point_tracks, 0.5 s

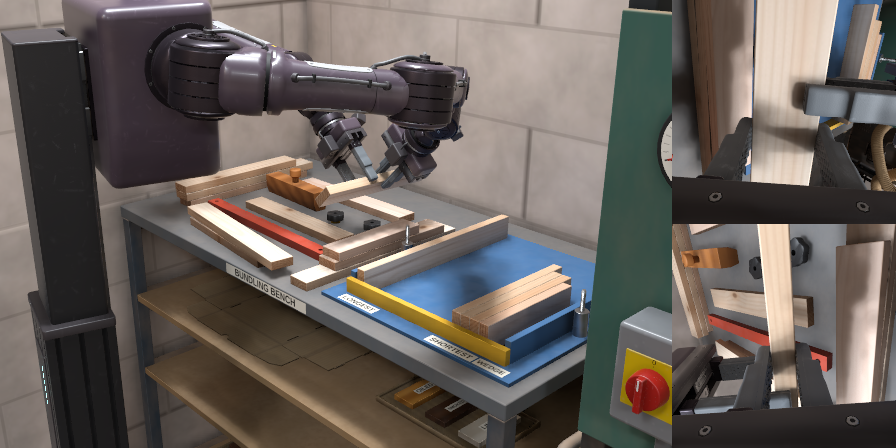R 97 -94 1682, -45 48 75, 47 84 -26, 19. L 56 -82 1681, 48 84 -25, 45 -48 -75, 49. Base. Camera 685, -1 -93 -36
0: (414.7, 142.8, 1.592)
1: (378.7, 167.9, 1.687)
2: (388.1, 184.1, 1.677)
10: (334.0, 132.7, 1.711)
11: (371.3, 172.7, 1.655)
12: (354.7, 190.5, 1.707)
base: (0.000, 0.000, 0.000)

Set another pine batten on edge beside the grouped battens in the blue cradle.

0: (414.6, 142.6, 1.592)
1: (379.0, 168.7, 1.686)
2: (387.0, 182.4, 1.678)
10: (334.7, 133.4, 1.711)
11: (374.1, 170.8, 1.647)
12: (352.2, 194.1, 1.715)
